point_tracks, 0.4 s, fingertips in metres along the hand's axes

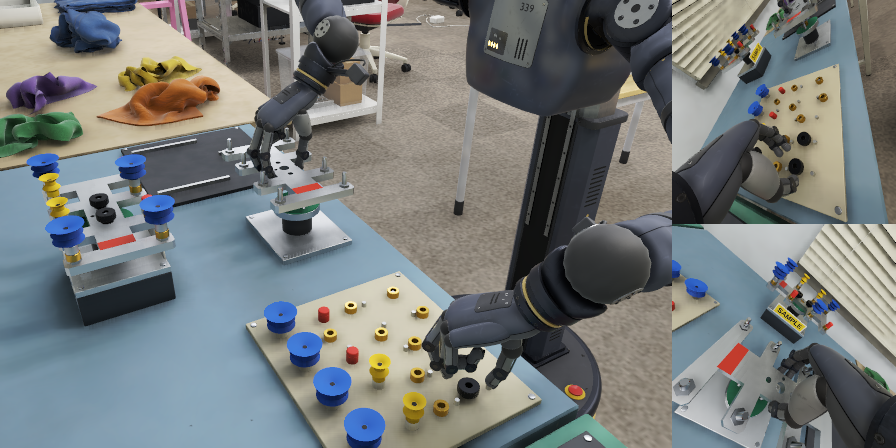R -88 -98 997, -2 86 52, -87 24 -43, 40, tips 15 19 124, 24 74 126, 6 74 126, -10 42 56, -22 42 51. L 158 172 696, -1 85 52, 90 23 -36, 35, tips 15 -22 124, 24 -72 125, 6 -72 125, -10 -40 66, -21 -39 60. Base. Camera 547, 1 -85 -52
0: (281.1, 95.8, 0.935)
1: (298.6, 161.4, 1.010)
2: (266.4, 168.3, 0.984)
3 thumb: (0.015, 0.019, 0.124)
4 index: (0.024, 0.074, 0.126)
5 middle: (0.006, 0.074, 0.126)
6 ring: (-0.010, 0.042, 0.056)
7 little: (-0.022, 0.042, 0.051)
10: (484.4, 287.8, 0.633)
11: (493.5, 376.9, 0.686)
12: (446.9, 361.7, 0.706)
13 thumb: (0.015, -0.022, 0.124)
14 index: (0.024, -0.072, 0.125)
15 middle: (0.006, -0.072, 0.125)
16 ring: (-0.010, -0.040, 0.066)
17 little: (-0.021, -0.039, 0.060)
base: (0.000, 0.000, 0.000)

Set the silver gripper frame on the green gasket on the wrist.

0: (294.7, 103.2, 0.922)
1: (307.6, 170.2, 0.993)
2: (283.2, 175.6, 0.973)
3 thumb: (0.018, 0.054, 0.113)
4 index: (0.022, 0.054, 0.121)
5 middle: (0.005, 0.055, 0.119)
6 ring: (-0.011, 0.042, 0.056)
10: (484.7, 287.2, 0.633)
11: (493.9, 376.4, 0.686)
12: (447.0, 361.2, 0.706)
14 index: (0.024, -0.073, 0.125)
17 little: (-0.020, -0.039, 0.060)
